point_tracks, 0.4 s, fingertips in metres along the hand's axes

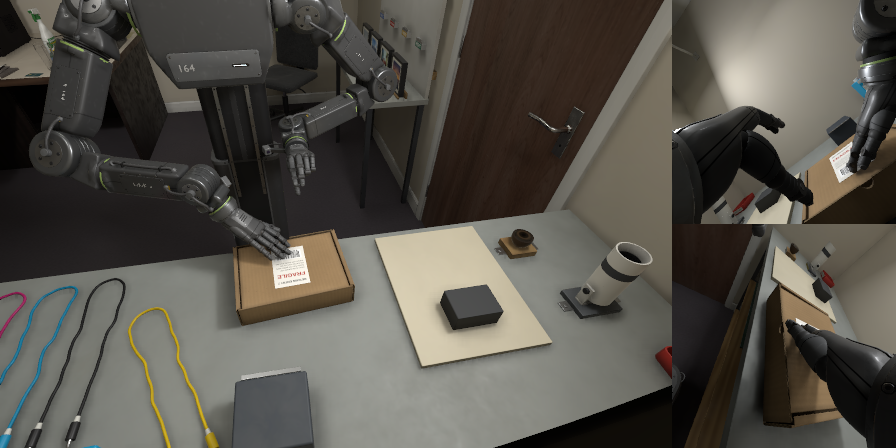R -197 56 821, -3 73 69, 97 20 -17, 26, tips 46 87 63, 22 120 81, 3 131 83, -15 122 82, -34 103 71. L -90 -88 796, 15 98 -11, -14 13 98, 81, tips 12 10 103, 20 -89 104, 5 -90 105, -8 -34 56, -18 -33 50. Base. Camera 650, 0 -73 -68
0: (247.2, 208.6, 0.738)
1: (245.9, 243.8, 0.825)
2: (263.3, 247.7, 0.817)
3 thumb: (0.046, 0.087, 0.063)
4 index: (0.022, 0.120, 0.081)
5 middle: (0.003, 0.131, 0.083)
6 ring: (-0.015, 0.122, 0.082)
7 little: (-0.034, 0.103, 0.071)
10: (290.4, 137.6, 0.808)
11: (296.6, 190.7, 0.845)
12: (297.8, 180.8, 0.746)
13 thumb: (0.012, 0.010, 0.103)
14 index: (0.020, -0.089, 0.104)
15 middle: (0.005, -0.090, 0.105)
16 ring: (-0.008, -0.034, 0.056)
17 little: (-0.018, -0.033, 0.050)
base: (0.000, 0.000, 0.000)

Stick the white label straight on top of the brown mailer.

0: (244.7, 198.7, 0.718)
1: (243.7, 235.8, 0.804)
2: (260.5, 239.6, 0.797)
3 thumb: (0.046, 0.088, 0.063)
5 middle: (0.004, 0.127, 0.086)
6 ring: (-0.014, 0.122, 0.082)
7 little: (-0.034, 0.103, 0.072)
10: (290.7, 137.9, 0.808)
11: (297.0, 191.0, 0.845)
12: (298.2, 181.1, 0.746)
13 thumb: (0.012, 0.011, 0.104)
14 index: (0.020, -0.089, 0.105)
